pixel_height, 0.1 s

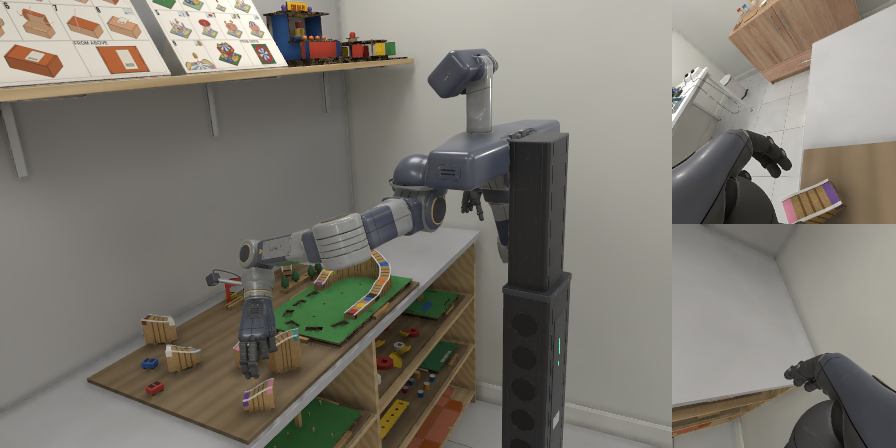R 455 553 1878, 1 100 0, -28 0 96, 96, tips 15 -12 123, 21 106 124, 4 106 125, -13 107 122, -28 104 102. L -224 604 1028, 0 100 0, 0 0 100, 53, tips 15 -13 124, 24 -81 125, 6 -81 125, -10 -40 66, -21 -39 60. Base. Camera 725, -2 28 96, 100 8 0

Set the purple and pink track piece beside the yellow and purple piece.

R472213173 L254371103500498500501t500500500i500500500m500500500r500500500l500500500 B500500500
